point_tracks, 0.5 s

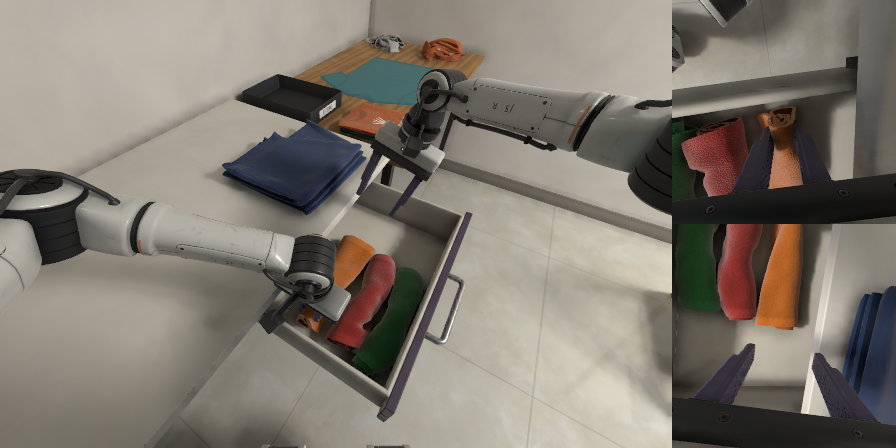R 97 -56 624, -28 61 74, -82 -56 14, 79. L -54 188 583, -8 53 85, -86 -47 21, 27. Base. Head 0 49. Camera 1284, 0 -66 -75
0: (400.9, 157.9, 0.536)
1: (395.0, 210.4, 0.617)
2: (359.0, 187.2, 0.631)
10: (310.3, 292.5, 0.481)
11: (300.9, 303.8, 0.588)
12: (319.2, 315.6, 0.578)
base: (0.000, 0.000, 0.000)
head: (-0.002, 0.849)

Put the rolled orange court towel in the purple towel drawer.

0: (393.8, 177.3, 0.530)
1: (385.9, 226.7, 0.614)
2: (352.0, 203.2, 0.624)
10: (310.3, 292.5, 0.481)
11: (301.1, 303.9, 0.588)
12: (319.1, 315.5, 0.578)
